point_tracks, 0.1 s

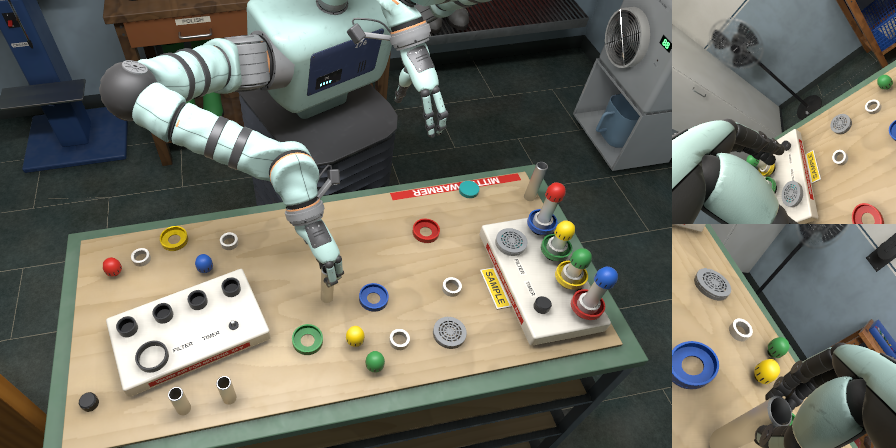R -16 84 1001, 0 62 79, 46 70 -55, 17, tips 13 24 104, 21 54 106, 5 53 105. L 136 -188 962, 0 62 79, -53 -67 52, 81, tips 13 10 103, 18 -89 104, 3 -90 105. Base. Camera 1806, 0 -62 -79
0: (325.1, 229.4, 0.907)
1: (321.5, 263.0, 1.011)
2: (330.7, 278.4, 0.991)
3: (0.013, 0.024, 0.104)
4: (0.021, 0.054, 0.106)
5: (0.005, 0.053, 0.105)
10: (423.5, 52.7, 0.868)
11: (397.5, 96.7, 0.989)
12: (433.3, 130.0, 0.936)
13: (0.013, 0.010, 0.103)
14: (0.018, -0.089, 0.104)
15: (0.003, -0.090, 0.105)
base: (0.000, 0.000, 0.000)

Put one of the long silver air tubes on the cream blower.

0: (315.3, 220.7, 0.890)
1: (314.6, 258.8, 0.990)
2: (319.9, 268.0, 0.978)
3: (0.015, 0.040, 0.100)
4: (0.019, 0.045, 0.103)
5: (0.005, 0.045, 0.102)
10: (423.5, 52.4, 0.868)
11: (397.5, 96.4, 0.989)
12: (433.2, 129.6, 0.936)
